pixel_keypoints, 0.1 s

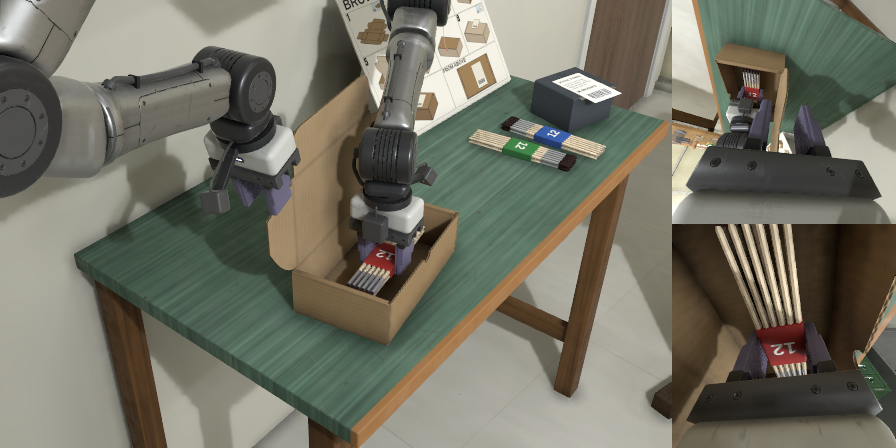R 74 48 1188, 1 82 57, 88 27 -40, 46. L -87 -37 982, 14 65 75, -87 -27 40, 30. Base. Camera 770, -1 -82 -58

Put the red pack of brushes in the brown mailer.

R549468514529557512566575514 L407346500 B500500500
